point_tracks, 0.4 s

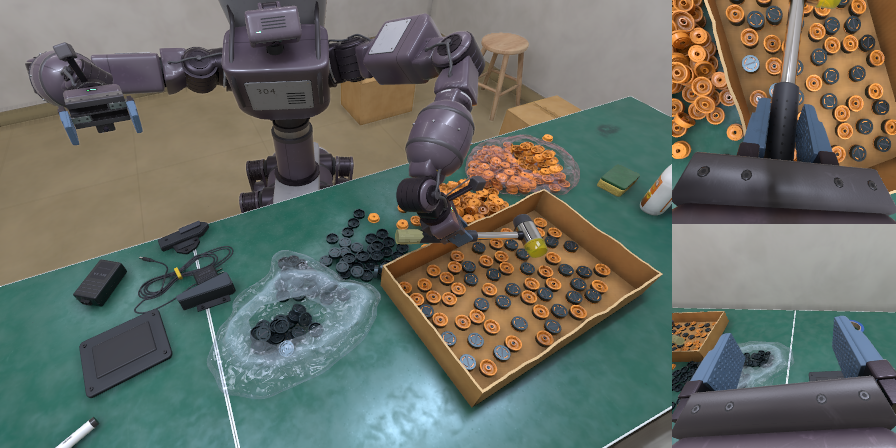R -418 -176 686, 51 67 -54, -85 31 -42, 94. L 284 20 868, 68 46 57, 7 74 -67, 29. Camera 816, -3 -68 -73
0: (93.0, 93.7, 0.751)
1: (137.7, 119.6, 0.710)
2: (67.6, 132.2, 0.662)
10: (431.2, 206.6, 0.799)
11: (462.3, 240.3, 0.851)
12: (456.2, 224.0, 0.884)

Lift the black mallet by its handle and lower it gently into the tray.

0: (92.9, 93.8, 0.751)
1: (137.6, 119.7, 0.709)
2: (67.4, 132.3, 0.661)
10: (456.0, 233.0, 0.816)
11: (484.6, 258.9, 0.875)
12: (481.9, 252.1, 0.888)
